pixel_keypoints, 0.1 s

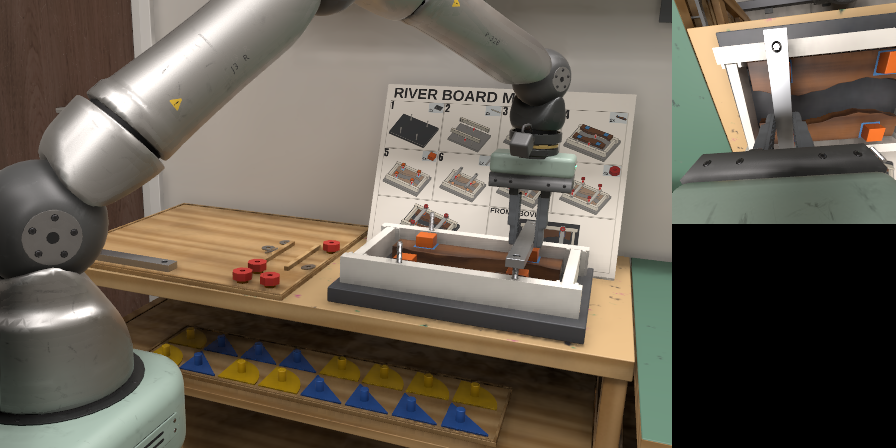R 272 18 979, -2 96 27, -93 -11 36, 24. Base. Camera 375, 2 -96 -27

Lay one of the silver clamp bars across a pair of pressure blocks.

R694409504694532508679530499 B500500500
